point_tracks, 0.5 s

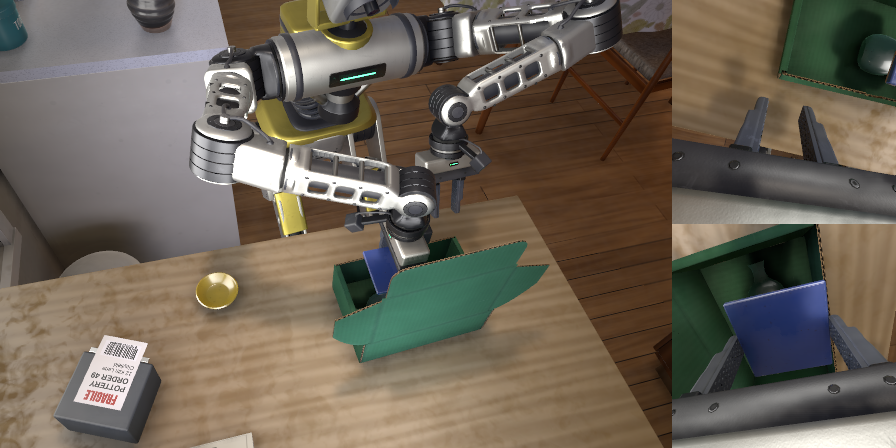R 104 75 981, -6 59 81, -27 -79 56, 90. L 212 -31 1068, 6 84 54, -95 22 -23, 34. Base. Camera 952, 6 -59 -81
0: (404.1, 225.8, 0.885)
1: (403.5, 291.4, 0.951)
2: (383.5, 240.5, 1.012)
10: (446.9, 150.9, 1.003)
11: (431.5, 210.1, 1.062)
12: (456.5, 204.3, 1.074)
base: (0.000, 0.000, 0.000)

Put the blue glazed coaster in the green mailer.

0: (453.5, 236.2, 0.921)
1: (450.5, 296.8, 0.989)
2: (428.0, 251.3, 1.045)
10: (446.9, 150.9, 1.003)
11: (431.5, 210.1, 1.062)
12: (456.5, 204.2, 1.074)
